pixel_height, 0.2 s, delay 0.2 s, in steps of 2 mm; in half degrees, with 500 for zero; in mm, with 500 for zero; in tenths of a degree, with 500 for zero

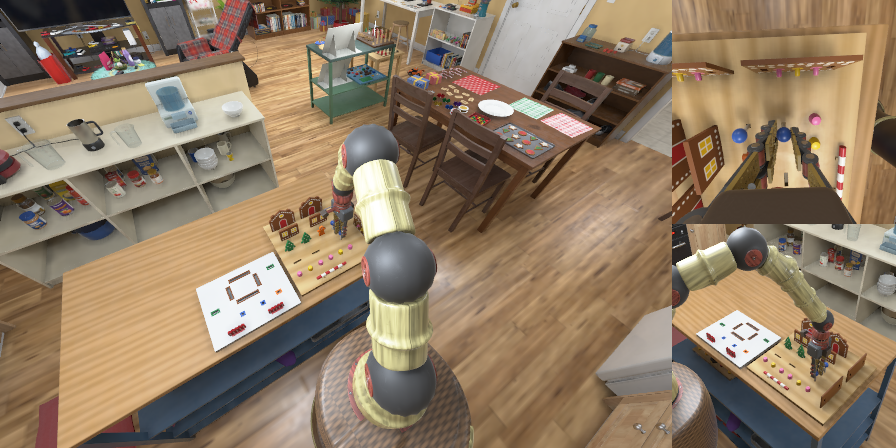R 24 912 679, -1 100 -1, 53 0 -85, 21. Base. Camera 1846, 0 78 62, 100 0 0

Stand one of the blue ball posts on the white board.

R333232481500500500479 B500500500
